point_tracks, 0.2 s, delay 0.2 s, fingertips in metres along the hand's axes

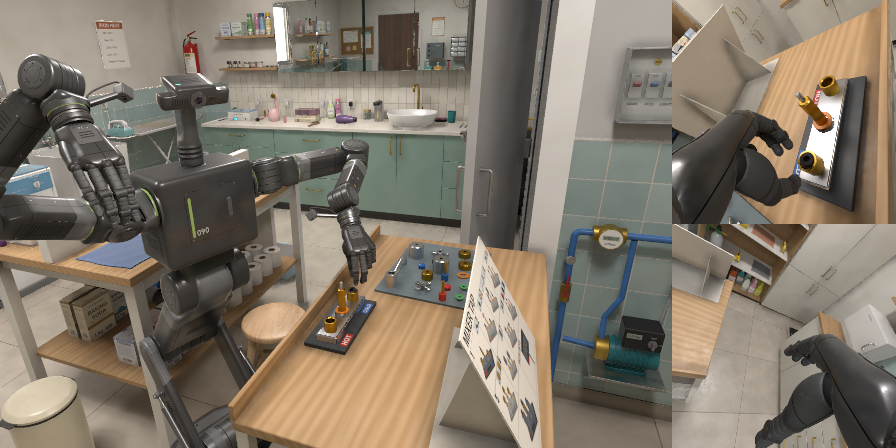R -357 -26 742, 4 93 37, 72 23 -65, 96, tips 15 -12 123, 21 106 124, 4 106 125, -13 107 122, -28 104 102. L 55 143 1252, 9 95 30, -30 -26 92, 33, tips 15 -23 124, 24 -71 126, 6 -71 125, -10 -41 65, -21 -39 59. Base. Camera 703, -4 -93 -37
0: (97.5, 133.0, 0.697)
1: (100.9, 199.8, 0.780)
2: (130.2, 214.8, 0.704)
3 thumb: (0.015, -0.012, 0.123)
4 index: (0.021, 0.106, 0.124)
5 middle: (0.004, 0.106, 0.125)
6 ring: (-0.013, 0.107, 0.122)
7 little: (-0.028, 0.104, 0.102)
10: (351.6, 234.0, 1.217)
11: (351.8, 271.9, 1.276)
12: (358.4, 278.9, 1.228)
13 thumb: (0.015, -0.023, 0.124)
14 index: (0.024, -0.071, 0.126)
15 middle: (0.006, -0.071, 0.125)
16 ring: (-0.010, -0.041, 0.065)
17 little: (-0.021, -0.039, 0.059)
base: (0.000, 0.000, 0.000)

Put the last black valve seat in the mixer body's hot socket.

0: (98.0, 132.4, 0.698)
1: (101.3, 199.2, 0.781)
2: (130.5, 214.1, 0.705)
10: (377.5, 222.2, 1.276)
11: (374.5, 259.2, 1.335)
12: (386.2, 264.4, 1.292)
14 index: (0.023, -0.071, 0.125)
16 ring: (-0.010, -0.041, 0.066)
